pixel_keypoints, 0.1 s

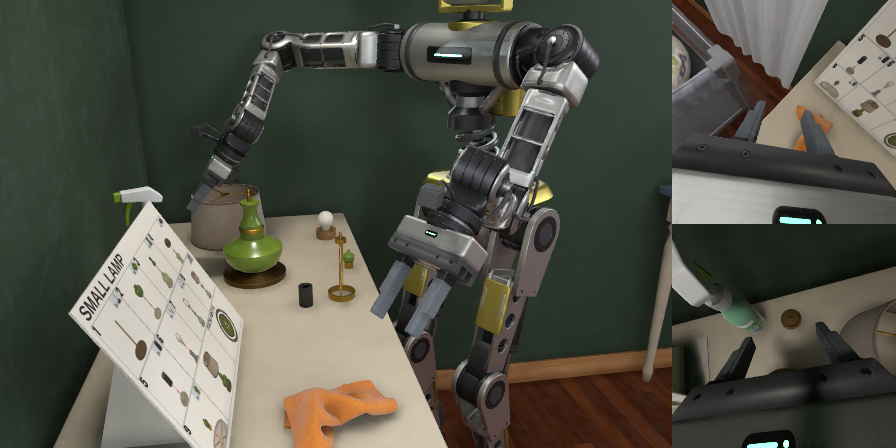R -324 -57 1305, -61 76 22, -10 -35 93, 85. L 76 113 691, -52 84 -14, -62 -26 74, 50. Base. Camera 570, -2 -94 -34

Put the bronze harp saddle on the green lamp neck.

R371424515342497514347475513 L608512500 B500500500
